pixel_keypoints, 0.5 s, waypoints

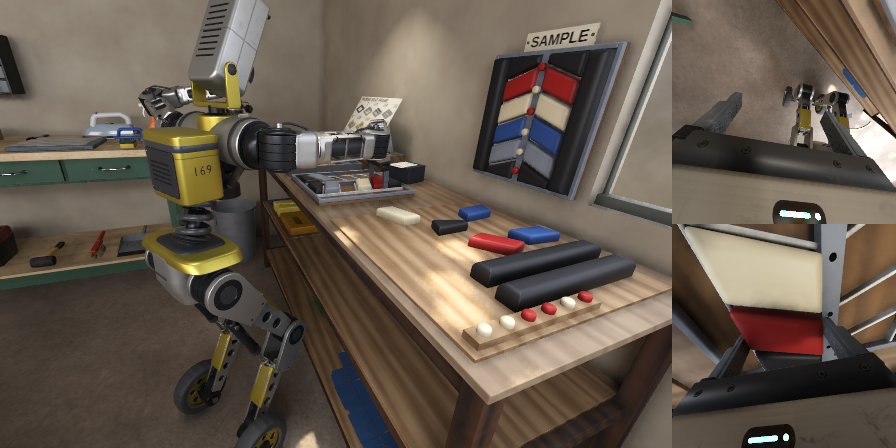R 171 -174 1258, 9 86 51, -38 -44 81, 99. L -387 -309 1230, -3 92 39, 79 26 -56, 110. Base. Camera 364, 3 -92 -39

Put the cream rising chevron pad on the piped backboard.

R541385495550437491534421500 L399333500 B499500500
